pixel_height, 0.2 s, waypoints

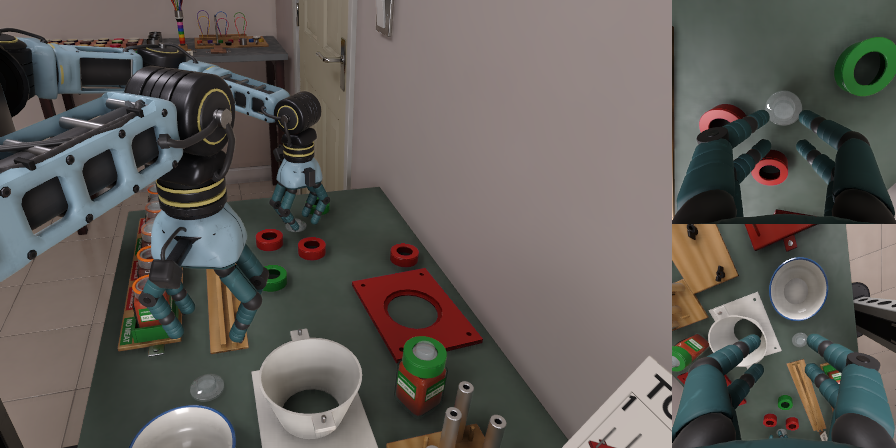R -125 348 396, 0 100 0, -100 0 7, 47, tips 19 -32 131, 19 32 131, -19 32 131, -19 -32 131. L -64 502 878, 0 100 0, 83 0 56, 30, tips 19 23 131, 19 -23 131, -19 -22 131, -19 22 131. Base. Camera 538, 1 51 86, 100 -2 0

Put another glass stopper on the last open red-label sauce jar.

R210315191500500500501t500500501i500500500m500500500r500500500 L299220028500500500501t500500500i500500500m500500500r500500500 B500500500
